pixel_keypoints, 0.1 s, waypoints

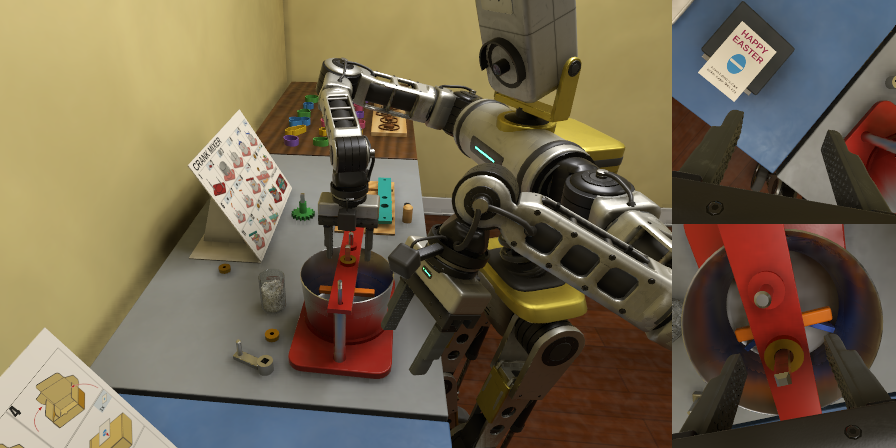R 25 56 931, 0 86 52, 99 6 -11, 64. L 86 145 581, -34 84 42, -38 -53 76, 64. Base. Camera 705, 0 -86 -52

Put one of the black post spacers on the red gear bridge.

R511425478489507480532511480 L603536628555613616584675627 B500500500
